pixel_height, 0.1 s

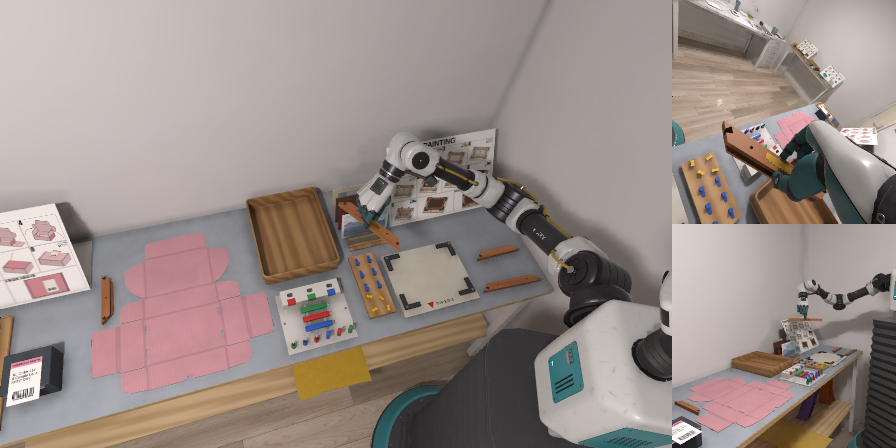R 156 960 684, -5 100 -7, -68 -9 -73, 9, tips 15 30 124, 15 64 125, 7 45 63, -10 43 56, -22 42 51. Base. Camera 1292, 5 82 57, 100 -6 0

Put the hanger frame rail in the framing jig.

R384232294498480501491t502516495i502483494m500500500r500499500l501499501 B500500500
